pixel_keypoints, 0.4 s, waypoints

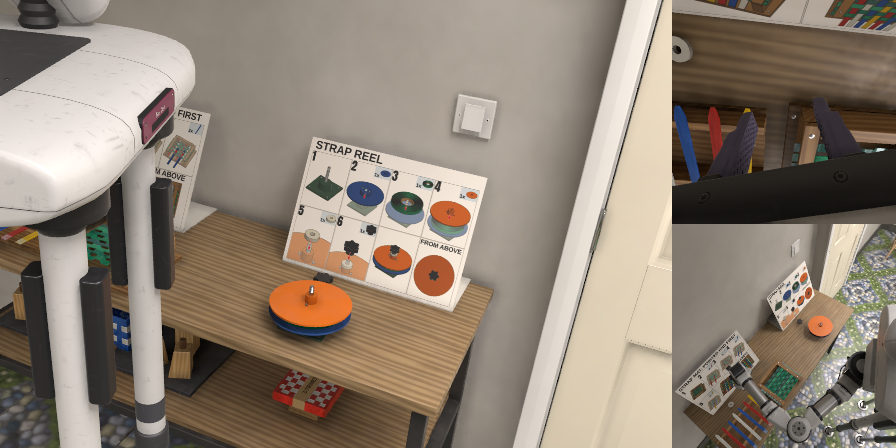R -559 -94 1789, -7 89 44, 99 10 -4, 54. Base. Camera 872, 9 -89 -44

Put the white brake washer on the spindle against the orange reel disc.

R230360539219427536249429542 B500500500
